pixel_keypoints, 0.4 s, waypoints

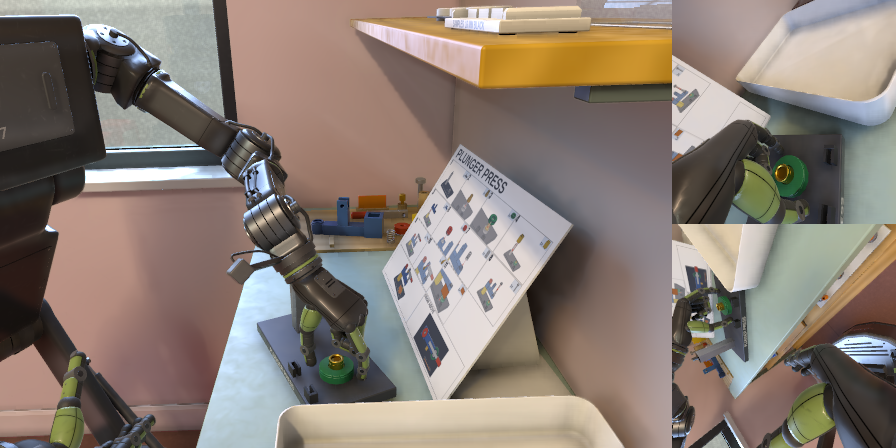R -259 198 613, 5 -52 85, 47 77 44, 96, tips 15 -12 123, 21 106 124, 4 106 125, -13 107 122, -28 104 102. L 0 201 759, 3 93 37, -88 -15 46, 43, tips 18 -7 124, 14 -87 125, 6 -44 68, -10 -41 59, -22 -41 53. Base. Camera 504, -3 -93 -37

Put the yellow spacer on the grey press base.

R226881500243704500308798500 L498574493482680491518695494t498499500i501501500m500500506r500500505l501501505 B500500500
